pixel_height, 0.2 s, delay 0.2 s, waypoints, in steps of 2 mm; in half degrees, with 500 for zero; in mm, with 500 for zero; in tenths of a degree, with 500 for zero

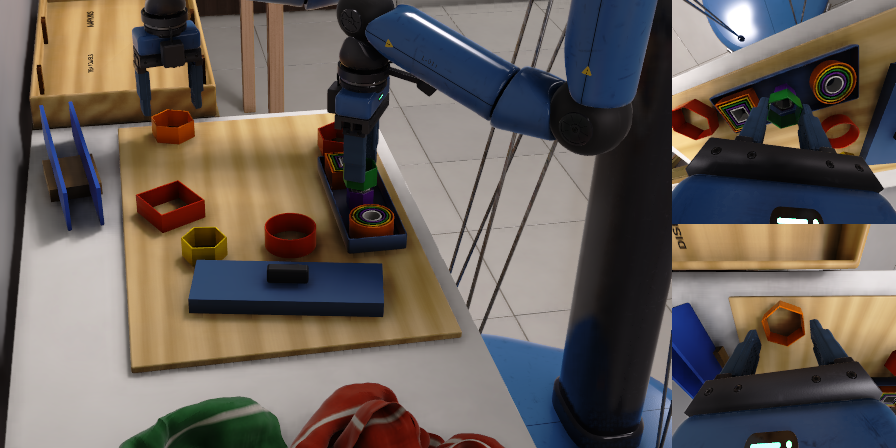R -246 756 1555, 0 100 0, 93 0 36, 70. L 47 743 1341, 0 100 0, -32 0 -95, 43. Base. Camera 1550, 1 53 85, 100 -2 0

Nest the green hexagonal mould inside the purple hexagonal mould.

R171101397 L359179391500500500496 B500501500
